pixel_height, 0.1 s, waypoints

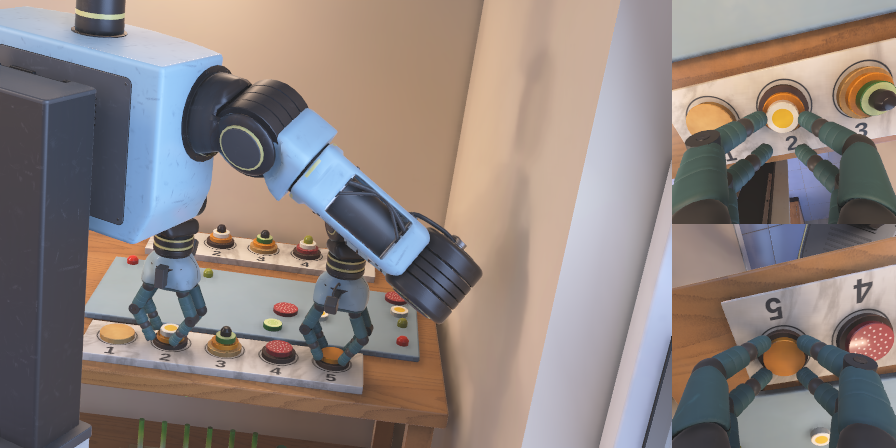R 94 766 1473, 0 100 0, -98 0 21, 23, tips 19 -20 130, 19 20 131, -19 21 131, -19 -20 131. L -166 759 1459, 0 100 0, 97 0 -25, 28, tips 19 20 131, 19 -23 130, -19 -19 130, -19 20 130. Base. Camera 804, 5 35 93, 99 -13 0

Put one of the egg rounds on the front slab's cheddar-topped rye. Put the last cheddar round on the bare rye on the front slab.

R333346043500499500503t500498500i500502500m500502500r500498500 L166326051499500500503t500502500i500498500m500498500r500502500 B501500500
